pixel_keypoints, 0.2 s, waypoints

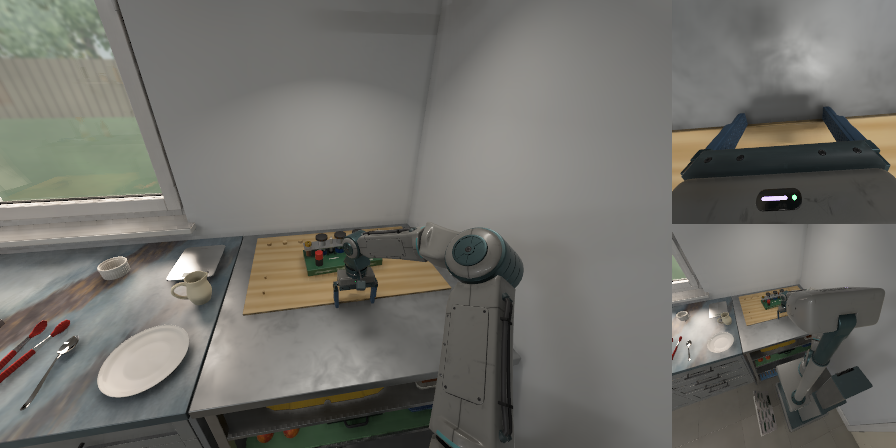R 62 256 836, 0 88 47, -99 8 -15, 110. Base. Camera 1540, 0 -88 -48

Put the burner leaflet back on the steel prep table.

R519566516536605516498611518 B500500500
